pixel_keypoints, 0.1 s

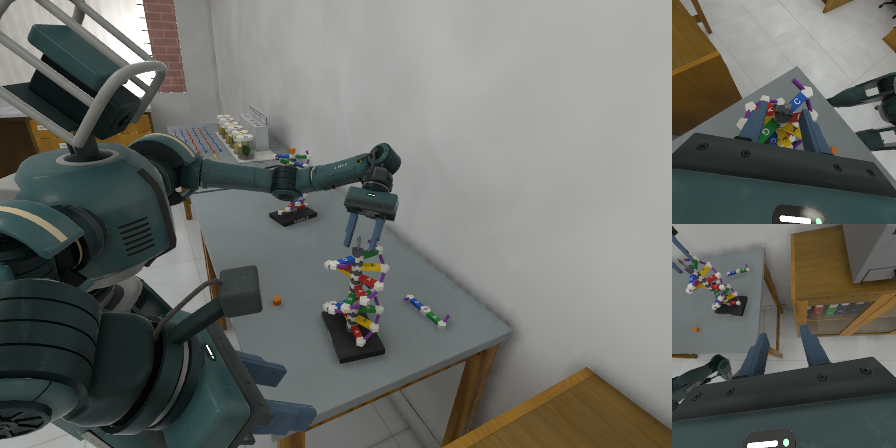R -47 159 333, 55 44 71, 59 40 -70, 44. L 51 43 771, -29 92 -28, -93 -20 30, 44. Base. Camera 1429, 4 -89 -46

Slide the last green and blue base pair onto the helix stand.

R337726500 L545440518519508515547517519 B500500500
